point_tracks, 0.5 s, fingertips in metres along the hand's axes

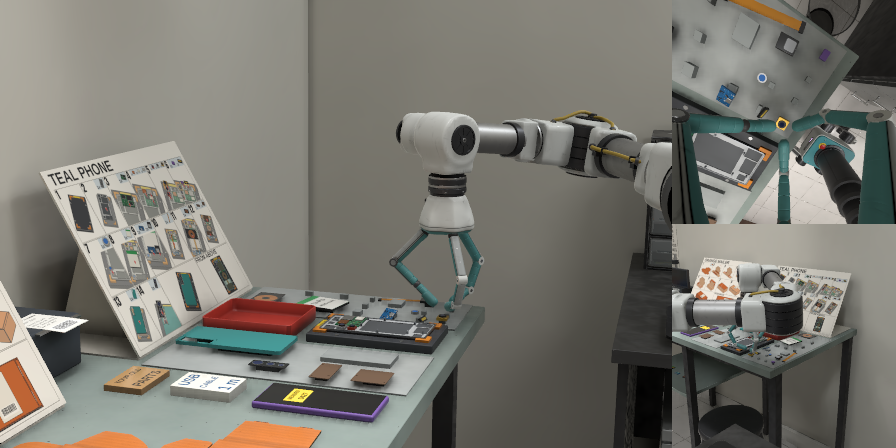R 174 152 1663, 0 98 19, 95 6 -30, 24, tips 0 -18 168, 16 10 168, -16 9 168. Base. Camera 476, 0 -98 -19
0: (445.2, 244.7, 1.640)
1: (430.4, 317.0, 1.670)
2: (457.3, 319.3, 1.656)
3 thumb: (0.000, -0.018, 0.168)
4 index: (0.016, 0.010, 0.168)
5 middle: (-0.016, 0.009, 0.168)
base: (0.000, 0.000, 0.000)

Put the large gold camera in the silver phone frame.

0: (444.8, 253.1, 1.643)
1: (430.2, 325.1, 1.673)
2: (456.9, 327.5, 1.659)
